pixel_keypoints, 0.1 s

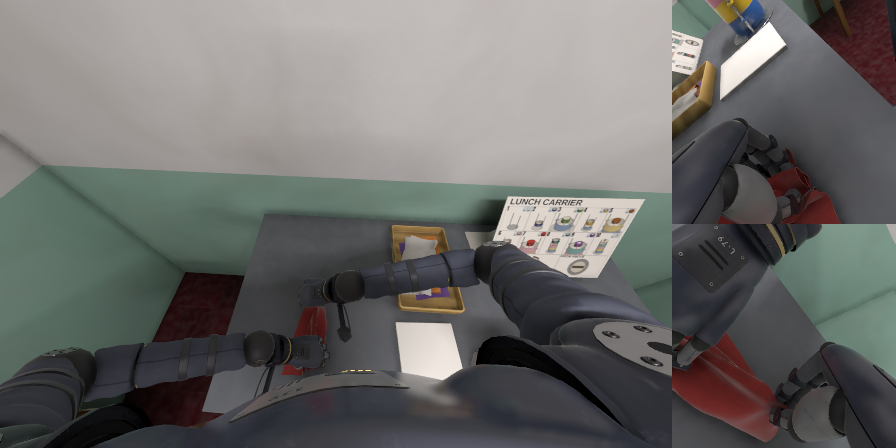R -62 241 694, 4 41 91, -100 4 3, 0, tips 14 38 125, 20 53 126, 4 50 126, -12 47 122, -27 49 110. L -70 404 659, 1 58 81, -100 2 0, 15, tips 15 -32 123, 21 -59 124, 4 -63 124, -13 -61 121, -28 -63 110. Base. Head -9 54. Camera 784, 0 -58 -81

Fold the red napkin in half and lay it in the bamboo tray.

R474608500482614500476614500t503521492i500488496m500494498r500500500l500500500 L471697503469703502482703503t500501501i500498501m500500500r500501500l500501500 B500500500 E500499
